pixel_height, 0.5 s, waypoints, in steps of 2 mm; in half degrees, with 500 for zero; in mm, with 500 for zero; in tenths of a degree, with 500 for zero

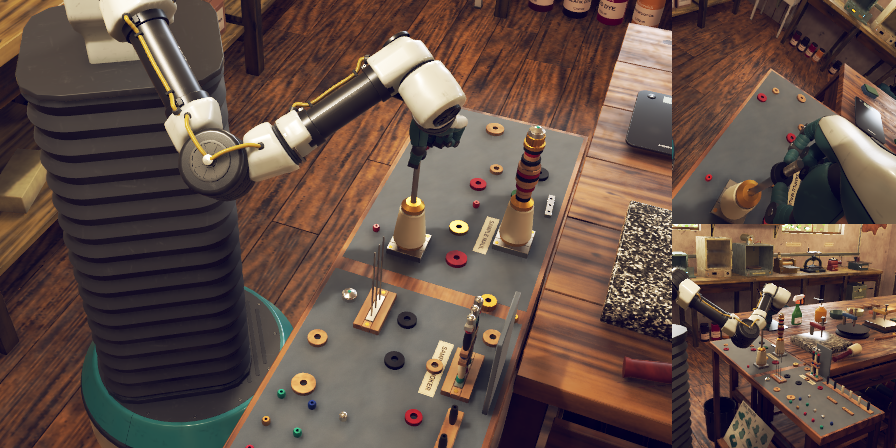R 146 831 1071, -11 99 4, 38 0 93, 11, tips 18 29 107, 18 64 108, 7 45 64, -10 42 58, -22 41 52. Base. Camera 1895, 1 67 74, 100 -1 0

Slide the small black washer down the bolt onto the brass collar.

R414198486509500523489t500503498i500495498m500500499r500500499l500500500 B500500500
